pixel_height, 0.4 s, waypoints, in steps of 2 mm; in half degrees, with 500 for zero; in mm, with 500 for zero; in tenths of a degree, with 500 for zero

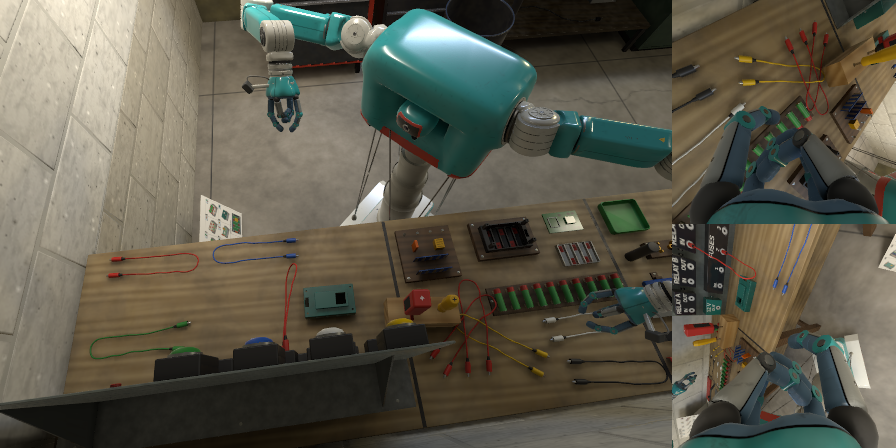R -125 731 619, 5 78 -63, 33 58 74, 0, tips 0 22 80, 15 0 123, 0 -8 98, -15 0 123. L 605 827 142, -58 80 -15, -75 -60 -26, 0, tips 0 -22 80, 15 0 123, 0 8 97, -15 0 123. Base. Camera 1860, 1 91 42, 100 -1 0

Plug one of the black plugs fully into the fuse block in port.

R285126565t500501505i500500500m500490489r500500500 L606336493498517499500t500499505i500500500m500509490r500500500 B500500500
